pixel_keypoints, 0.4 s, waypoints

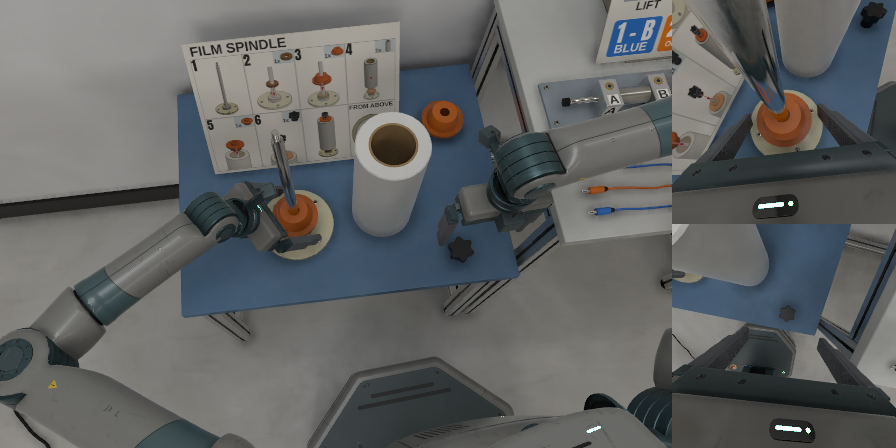R 254 11 932, 2 34 94, 98 -17 5, 128. L -83 -18 1104, 48 -4 88, 58 76 -28, 122. Camera 1096, -1 -34 -94

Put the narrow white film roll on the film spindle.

R661460487610507490674493487 L419489486474526487436449488
